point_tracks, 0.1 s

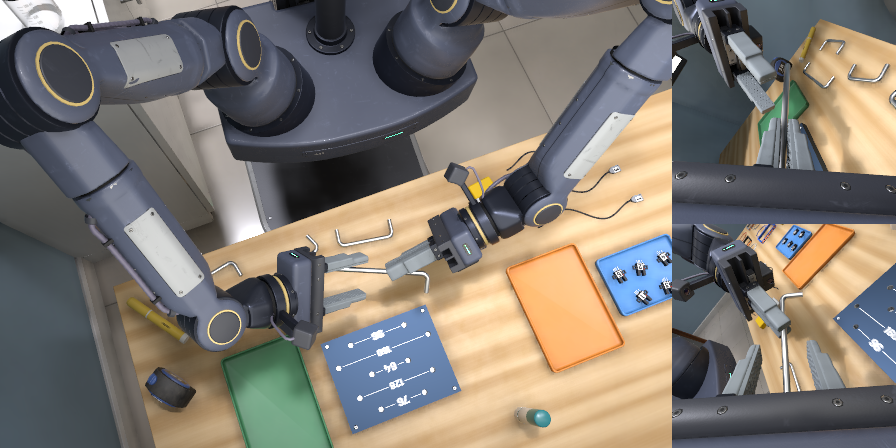R 30 77 793, 81 -16 56, -4 95 32, 47. L 88 67 816, -85 48 20, 3 -33 94, 7. Camera 1662, 0 -27 -96
0: (283.9, 295.9, 0.725)
1: (357.1, 254.9, 0.782)
2: (354.7, 297.3, 0.804)
10: (467.2, 229.3, 0.793)
11: (393.6, 264.4, 0.829)
12: (394.9, 271.8, 0.804)

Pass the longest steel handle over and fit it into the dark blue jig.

0: (265.4, 299.9, 0.709)
1: (342.5, 259.0, 0.767)
2: (338.9, 307.4, 0.788)
10: (467.2, 232.8, 0.792)
11: (394.2, 269.2, 0.826)
12: (395.5, 275.4, 0.808)
